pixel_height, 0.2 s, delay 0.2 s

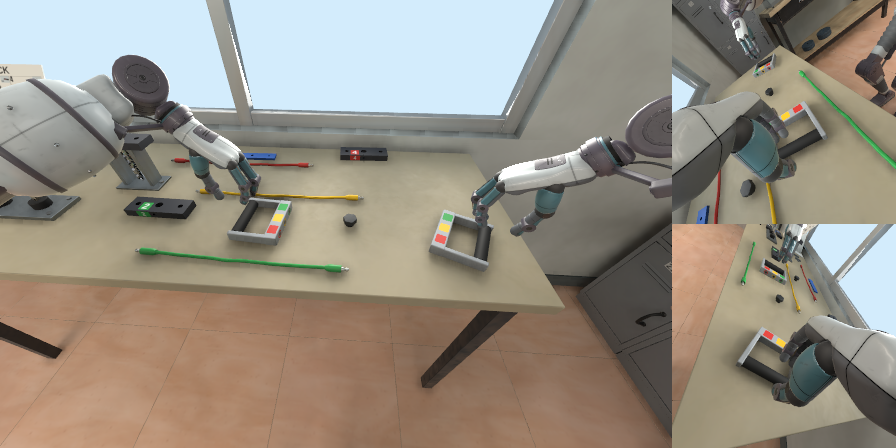R 349 367 371, 0 100 1, -88 0 48, 43, tips 21 26 153, 30 90 154, 6 90 154. L -250 367 468, 0 100 0, -99 0 14, 43, tips 22 -26 153, 30 -90 154, 6 -90 154. Base. Camera 441, 0 71 71, 100 0 0

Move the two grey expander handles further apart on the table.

R487238037500501500494t500504500i500497500m500497499 L239212035500501500495t500497500i500504500m500503499 B500500500
